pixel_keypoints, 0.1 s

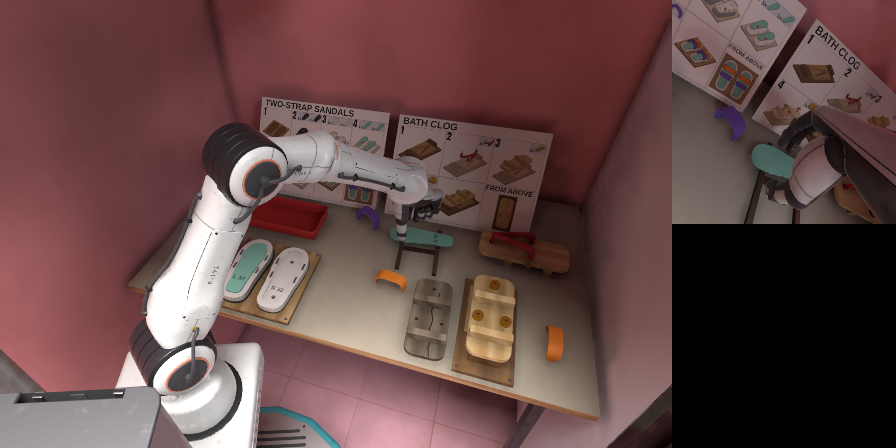R 200 4 1197, 5 73 68, 41 -63 65, 65, tips 22 23 177, 33 110 178, 9 109 178, -14 57 93, -31 56 85. Base. Camera 902, -4 -73 -68

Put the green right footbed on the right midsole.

R586452511579515513585488510t500500500i500500500r500500500l500500499 B500500500
